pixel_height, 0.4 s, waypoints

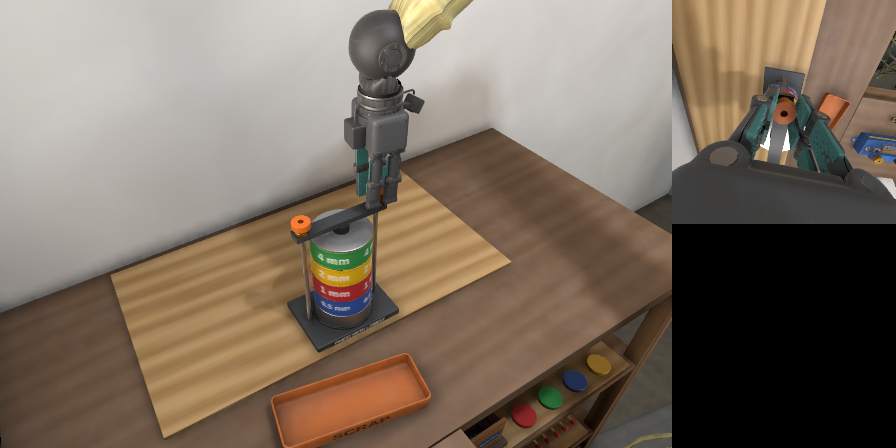R 51 483 641, -1 100 0, 39 0 -92, 24. Base. Camera 748, -2 65 76, 100 3 0

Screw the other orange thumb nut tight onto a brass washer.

R375187266500500500491 B500500500
